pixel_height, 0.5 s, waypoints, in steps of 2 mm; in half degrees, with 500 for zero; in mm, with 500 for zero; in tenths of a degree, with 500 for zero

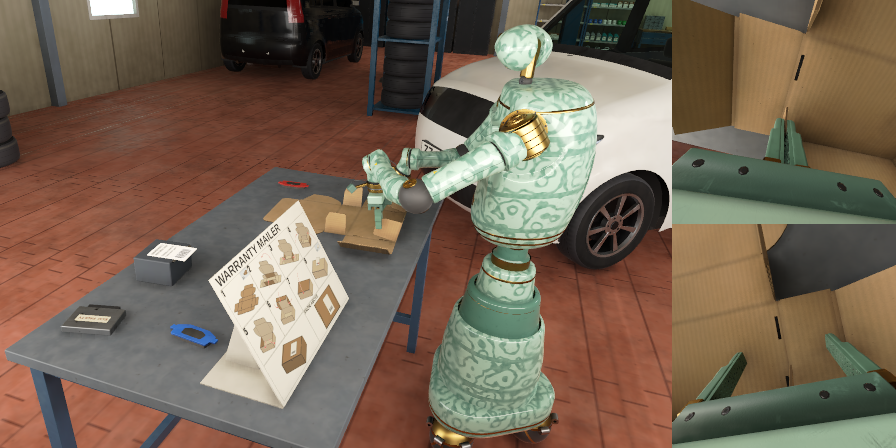R 205 744 1774, -42 90 10, 24 0 97, 110. L 170 712 1523, 11 99 -3, 24 0 97, 3. Base. Camera 1571, 2 43 90, 100 -4 0

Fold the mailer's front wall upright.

R381208404500500499500 L378224428500500500502 B500500500
